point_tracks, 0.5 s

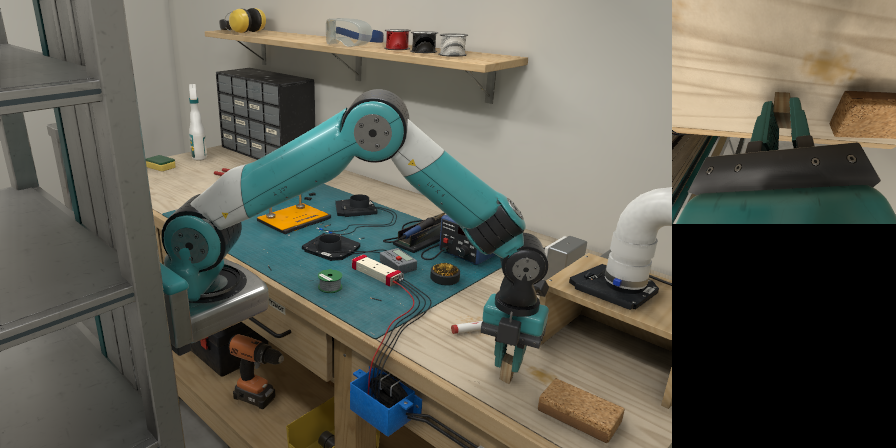R 295 228 981, 0 92 39, 88 19 -45, 17. Camera 1537, 0 -92 -39
0: (516.8, 295.6, 0.934)
1: (497.3, 353.9, 0.990)
2: (519.5, 360.2, 0.973)

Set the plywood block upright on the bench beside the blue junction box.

0: (516.5, 295.8, 0.935)
1: (492.3, 352.6, 0.994)
2: (524.0, 361.8, 0.970)
